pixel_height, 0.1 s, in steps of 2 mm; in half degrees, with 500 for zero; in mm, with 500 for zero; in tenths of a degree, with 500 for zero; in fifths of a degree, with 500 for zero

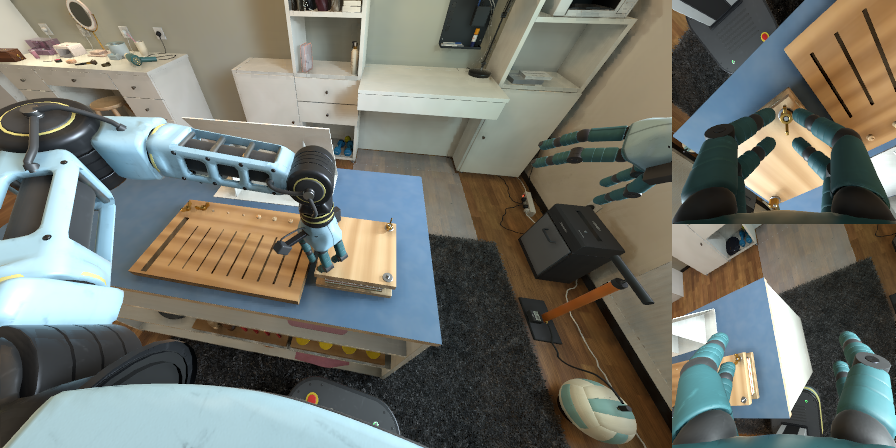R 416 239 319, -11 82 57, 87 35 -33, 112, tips 19 -66 131, 19 66 131, -19 66 131, -19 -66 131. L -29 427 264, 3 100 -2, -65 3 76, 17, tips 18 16 131, 19 -17 131, -19 -17 131, -19 17 131. Base. Head 17 50. Camera 1330, 0 76 65, 100 0 0

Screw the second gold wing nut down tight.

R575171546t500501501i500500500m500500500r500500500 L323256450502488504499t500500500i500501500m500501500r500499500 B500500500
